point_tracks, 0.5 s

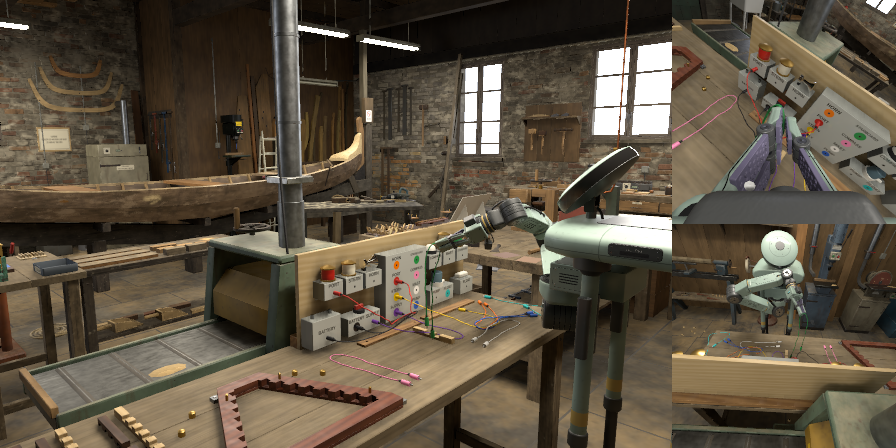R 352 67 1697, -80 42 42, 19 -48 86, 3. Base. Camera 698, -2 -99 -16
0: (475.1, 228.0, 1.647)
1: (441.6, 245.2, 1.687)
2: (441.7, 241.5, 1.707)
base: (0.000, 0.000, 0.000)

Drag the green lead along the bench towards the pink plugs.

0: (475.8, 241.1, 1.609)
1: (444.5, 263.8, 1.633)
2: (443.8, 261.3, 1.652)
